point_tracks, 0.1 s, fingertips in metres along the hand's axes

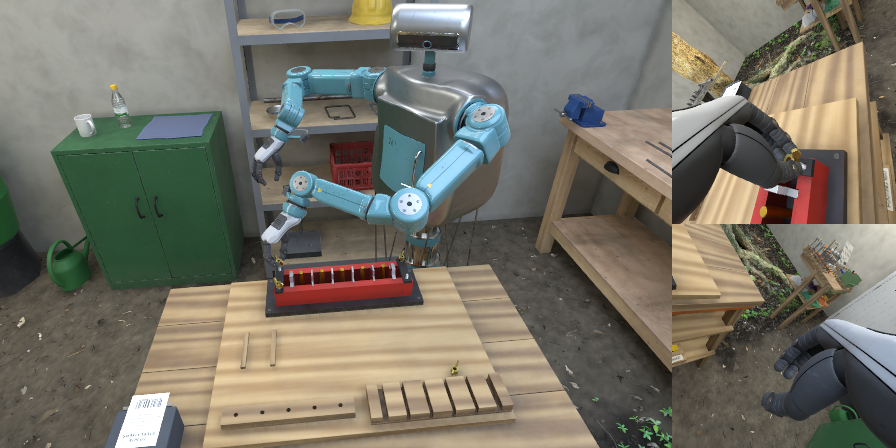R -218 -147 1408, 3 83 56, -86 31 -41, 30, tips 15 24 124, 21 69 125, 4 70 125. L -160 96 1182, 2 83 56, 71 -40 57, 9, tips 15 -34 125, 21 -57 125, 4 -59 126. Base. Camera 1716, -3 -83 -56
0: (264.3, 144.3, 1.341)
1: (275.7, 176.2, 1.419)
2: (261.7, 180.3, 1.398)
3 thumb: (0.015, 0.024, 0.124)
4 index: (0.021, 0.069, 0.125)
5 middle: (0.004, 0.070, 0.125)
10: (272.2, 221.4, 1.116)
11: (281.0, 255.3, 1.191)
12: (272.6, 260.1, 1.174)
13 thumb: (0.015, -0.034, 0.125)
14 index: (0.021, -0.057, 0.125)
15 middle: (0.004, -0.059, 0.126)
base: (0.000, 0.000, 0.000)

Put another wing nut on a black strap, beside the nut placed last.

0: (264.3, 144.2, 1.341)
1: (275.7, 176.2, 1.419)
2: (261.7, 180.3, 1.398)
10: (271.0, 222.2, 1.120)
11: (279.6, 257.1, 1.190)
12: (274.0, 260.5, 1.179)
13 thumb: (0.015, -0.040, 0.123)
14 index: (0.021, -0.053, 0.124)
15 middle: (0.004, -0.056, 0.125)
